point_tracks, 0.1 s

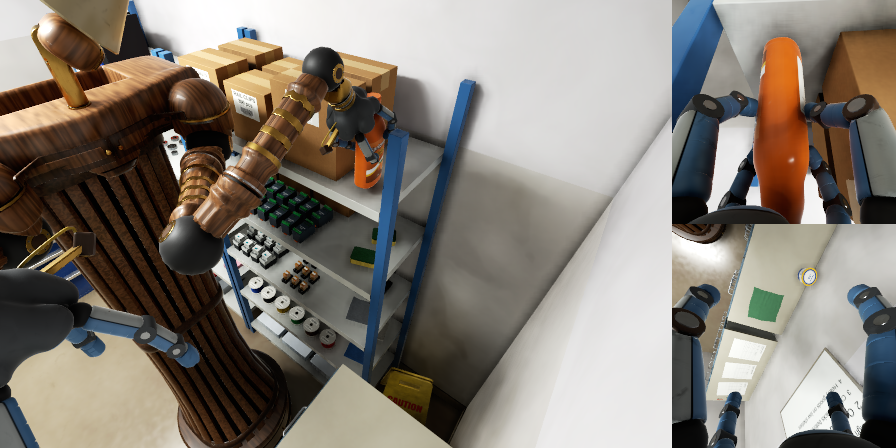R -266 200 361, 23 82 52, 49 36 -79, 195, tips 0 -110 179, 109 0 179, 0 109 179, -109 0 179. L 90 -226 912, 41 26 88, -90 30 33, 68, tips 0 44 178, 51 -1 179, 4 -43 178, -49 2 178. Camera 1265, 0 -73 -68
0: (-0.7, 339.7, 0.298)
1: (91.7, 346.1, 0.447)
2: (72.3, 519.0, 0.276)
3: (0.000, -0.110, 0.179)
4: (0.109, 0.000, 0.179)
5: (0.000, 0.109, 0.179)
6: (-0.109, 0.000, 0.179)
10: (352.3, 114.1, 0.807)
11: (353.6, 144.6, 0.926)
12: (384.0, 132.0, 0.898)
13: (0.000, 0.044, 0.178)
14: (0.051, -0.001, 0.179)
15: (0.004, -0.043, 0.178)
16: (-0.049, 0.002, 0.178)

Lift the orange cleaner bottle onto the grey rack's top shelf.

0: (-1.4, 340.1, 0.298)
1: (91.2, 346.2, 0.446)
2: (71.7, 519.4, 0.276)
10: (355.6, 112.7, 0.816)
11: (359.2, 141.8, 0.933)
12: (384.0, 131.4, 0.909)
13: (0.002, 0.017, 0.166)
14: (0.006, 0.019, 0.156)
15: (-0.020, -0.008, 0.158)
16: (-0.009, -0.021, 0.158)
